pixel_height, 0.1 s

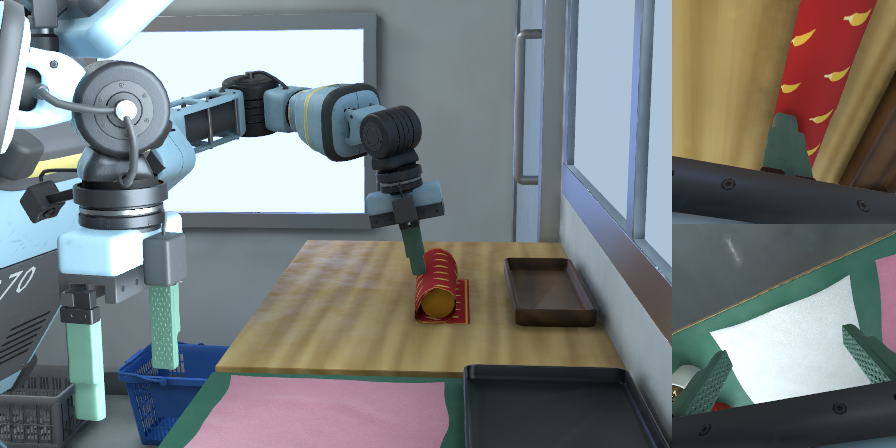R -163 254 753, 0 100 0, 29 0 96, 110. L 121 338 1503, 20 98 -1, 97 -20 -12, 0. Base. Camera 391, 0 18 98, 100 1 0

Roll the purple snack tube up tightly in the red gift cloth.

R129375137 L437262058500500500501 B500500500
